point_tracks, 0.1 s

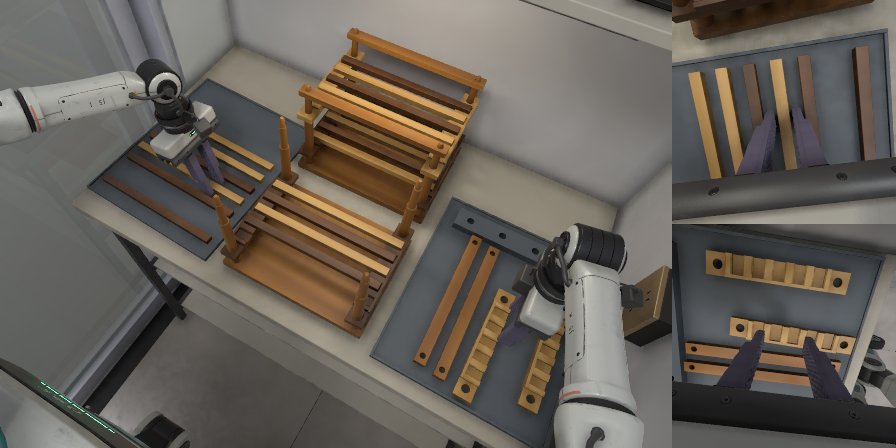R 299 167 785, -4 51 86, -49 74 -46, 53. L -265 -88 994, 14 59 79, -53 72 -45, 24. Base. Camera 846, 4 -51 -86
0: (541.4, 295.0, 0.682)
1: (518.5, 304.2, 0.802)
2: (504.8, 340.3, 0.768)
10: (189.5, 140.5, 0.899)
11: (204.6, 188.8, 0.984)
12: (217.8, 174.8, 1.004)
base: (0.000, 0.000, 0.000)

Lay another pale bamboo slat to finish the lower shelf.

0: (541.5, 295.0, 0.682)
1: (518.5, 304.2, 0.802)
2: (504.8, 340.3, 0.768)
10: (189.8, 141.7, 0.902)
11: (205.0, 189.6, 0.987)
12: (218.1, 175.7, 1.007)
